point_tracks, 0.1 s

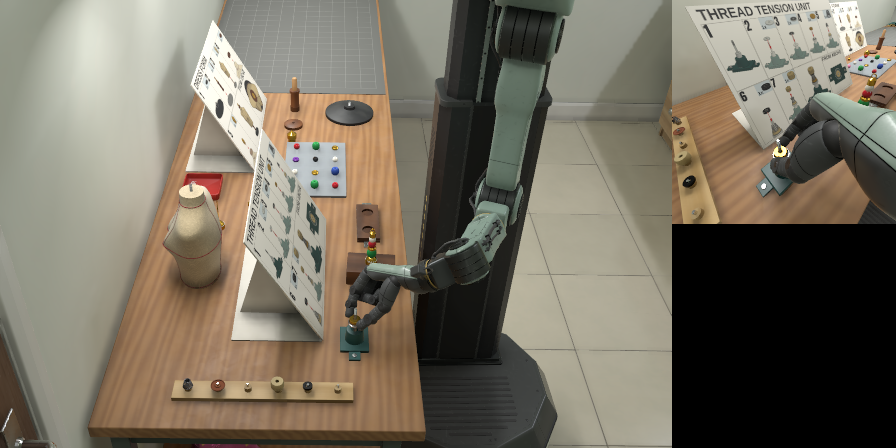R 44 189 1558, -56 81 19, -53 -52 67, 10, tips 20 36 149, 21 77 150, 9 54 76, -13 51 67. Base. Camera 1163, 2 -80 -61
0: (390.1, 268.6, 1.535)
1: (360.7, 319.8, 1.548)
2: (352.7, 311.0, 1.568)
3: (0.020, 0.036, 0.149)
4: (0.021, 0.077, 0.150)
5: (0.009, 0.054, 0.076)
6: (-0.013, 0.051, 0.067)
base: (0.000, 0.000, 0.000)

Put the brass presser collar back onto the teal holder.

0: (390.0, 269.0, 1.536)
1: (361.2, 320.7, 1.548)
2: (352.3, 310.9, 1.570)
3: (0.020, 0.033, 0.149)
4: (0.020, 0.080, 0.150)
5: (0.008, 0.053, 0.076)
6: (-0.013, 0.050, 0.068)
